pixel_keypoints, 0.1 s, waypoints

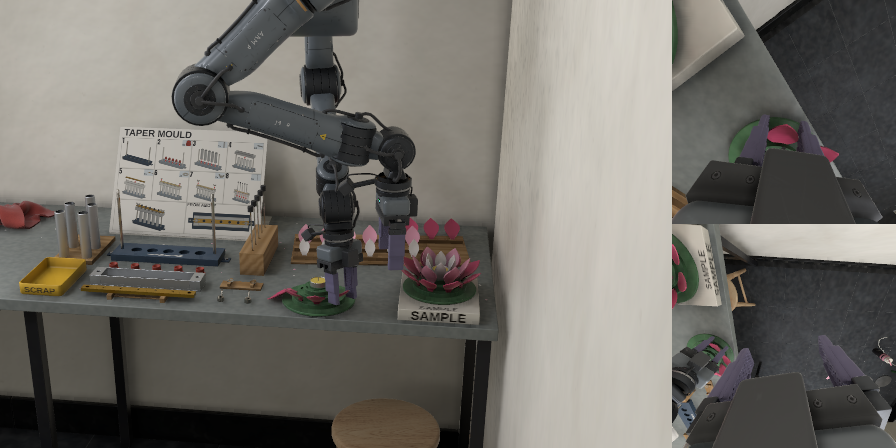R 105 56 1703, -1 93 36, 12 35 -93, 94. L 14 160 1984, 6 96 26, -75 22 -62, 41. Base. Camera 898, 1 -93 -36

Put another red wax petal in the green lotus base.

R555454500 L502529500493611498516598501 B501500500
